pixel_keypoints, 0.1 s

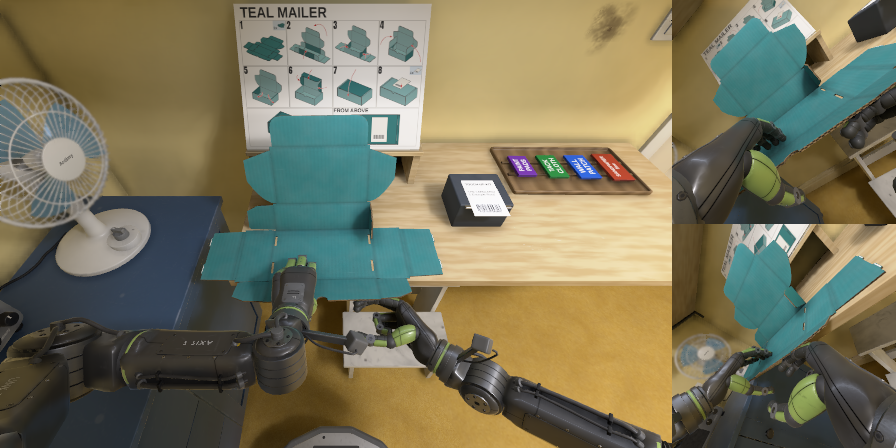R 47 179 564, -100 0 3, 2 -67 75, 45, tips 15 17 124, 23 77 125, 7 77 125, -10 40 66, -21 39 59. L -56 137 614, 0 31 95, -1 95 -31, 77, tips 15 -1 125, 21 -92 125, 4 -94 125, -13 -93 121, -27 -93 108. Base. Head 0 49. Camera 1410, 0 -66 -75

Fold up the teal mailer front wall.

R590638481525662495523618487t500500500i501499500m500500500r500500499l499500500 L465589512471637507472569508t500499500i500500500m501505501r500500500l499499500 B500500500
